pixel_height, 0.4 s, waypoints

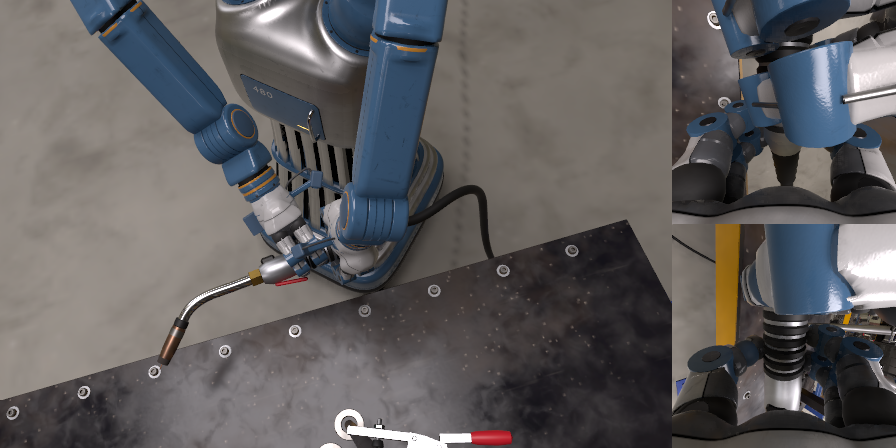R -128 839 321, 47 59 -66, 24 -80 -55, 32, tips 0 -28 115, 15 28 117, -15 27 117. L -73 842 336, -26 95 19, -37 -28 89, 31, tips 0 29 116, 16 -26 117, -15 -23 117. Camera 976, -9 91 40, 100 10 0

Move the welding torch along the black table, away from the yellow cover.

R305253137500500500485t500516492i500487495m500488495 L340244135500500500504t500503500i500499500m500497500
